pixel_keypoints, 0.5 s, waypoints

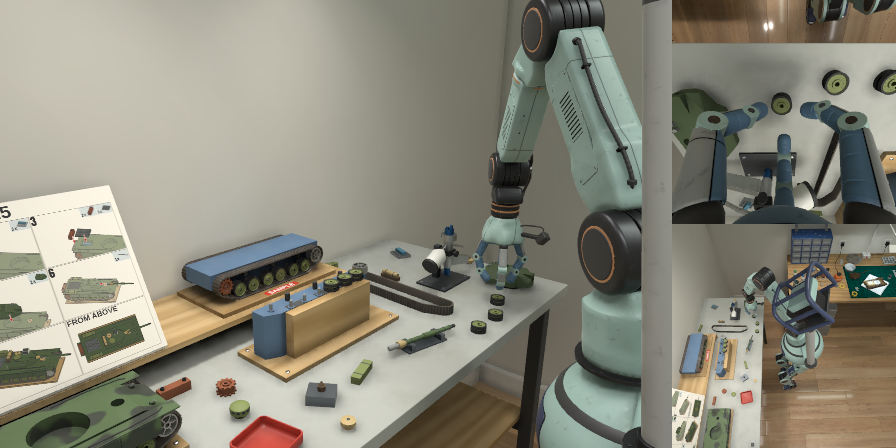R 370 124 1225, 0 96 28, -95 9 -29, 43, tips 0 -29 147, 26 15 146, -26 15 147. Base. Camera 530, 0 -96 -28

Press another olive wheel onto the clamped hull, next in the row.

R665508501673580501649586501t500500500i500500500m500500500 B500500500
